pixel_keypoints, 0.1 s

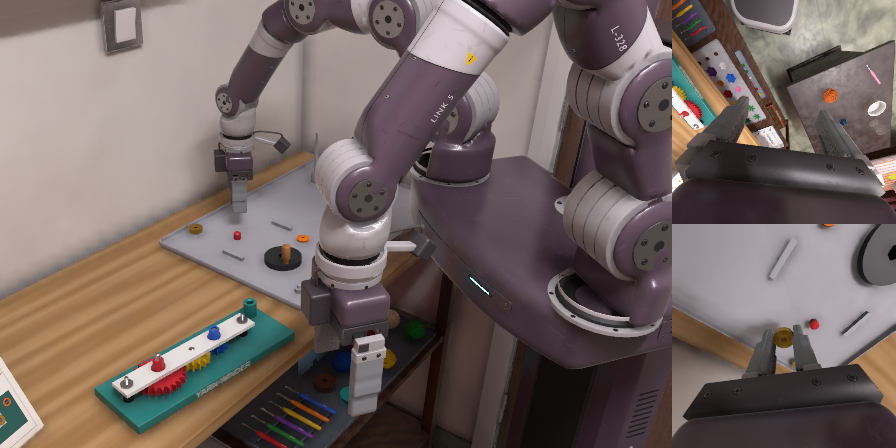R -198 -43 1469, -5 87 49, 21 49 -85, 27. L 8 156 772, -4 87 48, 36 47 -81, 94. Base. Camera 743, 5 -87 -48

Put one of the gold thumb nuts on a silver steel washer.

R392398461390476458397488466 L513574500527768500489667500 B500500500
